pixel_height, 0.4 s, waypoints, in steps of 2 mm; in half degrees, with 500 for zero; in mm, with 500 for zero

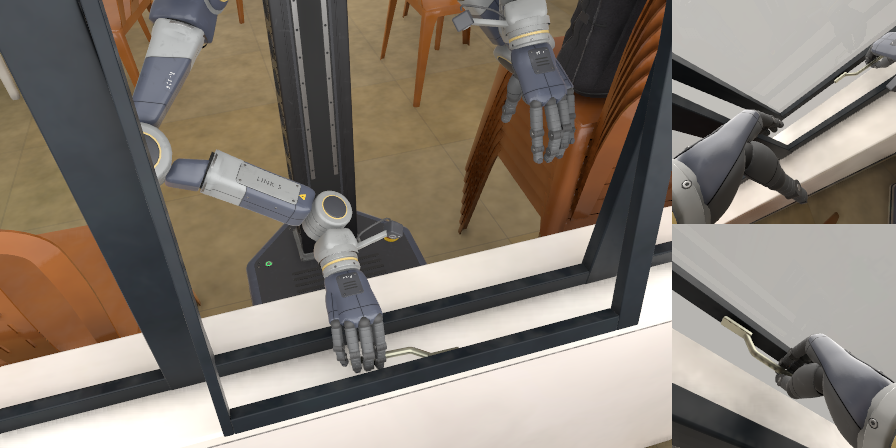R 13 726 475, 12 87 -48, 22 -49 -84, 0, tips 16 45 123, 22 57 126, 4 54 125, -13 56 123, -29 53 109. L 273 519 751, 0 100 1, -25 -1 97, 96, tips 15 12 123, 21 -106 124, 4 -106 125, -13 -107 122, -28 -104 102. Camera 1382, -4 68 73, 100 6 0

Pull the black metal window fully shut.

R357307333515500503500t504534480i497470485m501489494r502491496l504497499 L522132432500500500500
